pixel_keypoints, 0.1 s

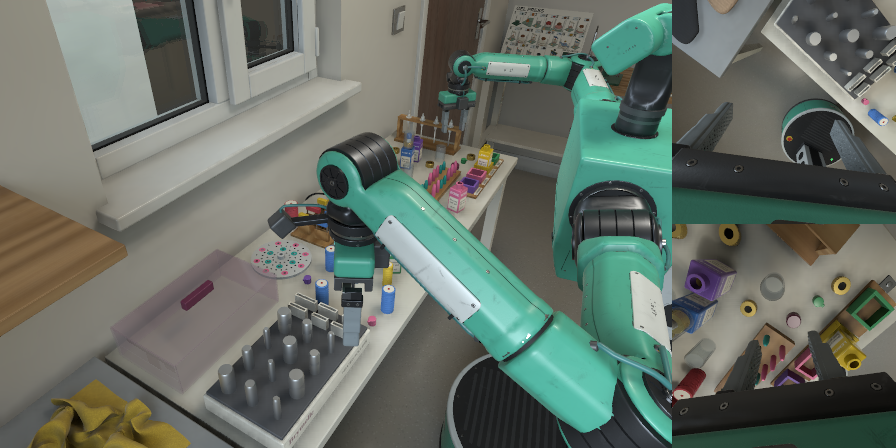R 387 -318 1603, 1 83 55, 96 -16 23, 53. L 21 111 669, -1 83 56, 3 -56 83, 110. Base. Camera 783, 0 -83 -56

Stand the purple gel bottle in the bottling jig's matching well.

R605302512589355517611354507 L517512500 B500500500
